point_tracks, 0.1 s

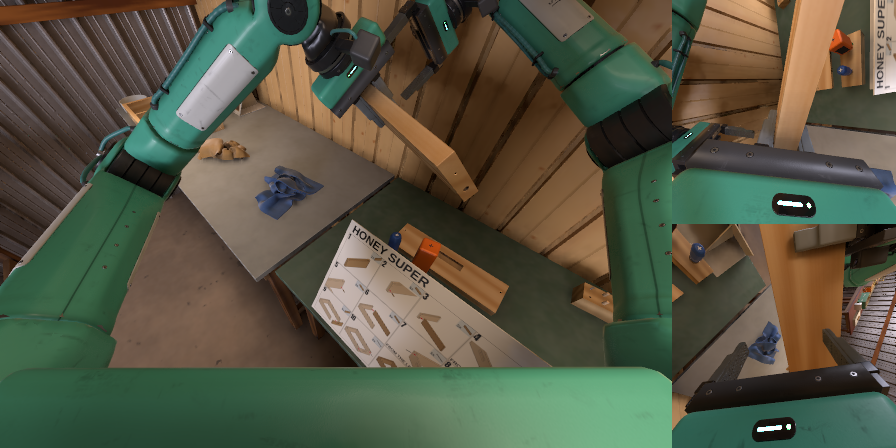R 121 -311 469, -67 64 39, -66 -27 -70, 110. L 84 -193 392, 66 27 70, -67 64 38, 22. Base. Head 0 50. Camera 1459, 0 -64 -77
0: (442.7, 15.3, 0.423)
1: (407.2, 93.7, 0.515)
2: (376.6, 47.3, 0.424)
10: (338.3, 57.1, 0.307)
11: (374.6, 121.1, 0.400)
12: (392.8, 101.1, 0.383)
base: (0.000, 0.000, 0.000)
head: (-0.001, 0.873)

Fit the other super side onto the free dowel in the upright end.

0: (442.3, 15.4, 0.423)
1: (406.8, 93.7, 0.515)
2: (376.2, 47.4, 0.424)
10: (337.4, 56.2, 0.306)
11: (378.6, 115.2, 0.394)
12: (387.3, 105.5, 0.387)
base: (0.000, 0.000, -0.002)
